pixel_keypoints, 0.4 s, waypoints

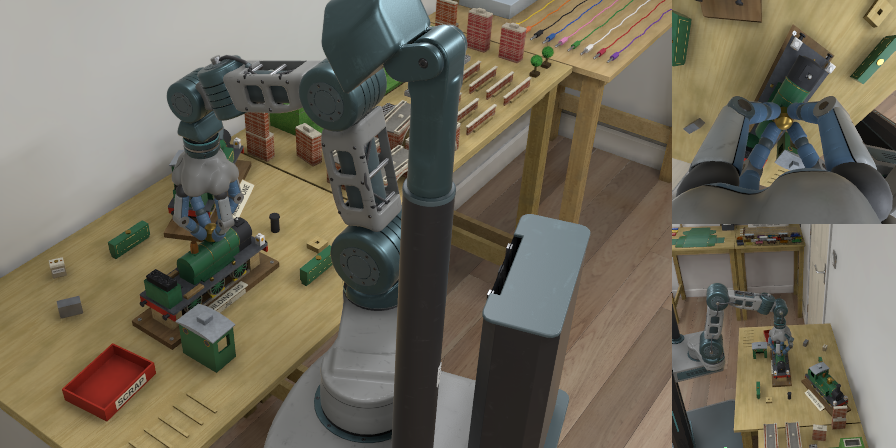R -219 4 1617, 1 80 60, 61 47 -64, 20, tips 0 -20 157, 20 0 157, 0 20 158, -20 0 157. Base. Camera 1121, -1 -80 -60

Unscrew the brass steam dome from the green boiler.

R369416499372490503378513496t500495500i505500500m500505500r495500500 B500500500
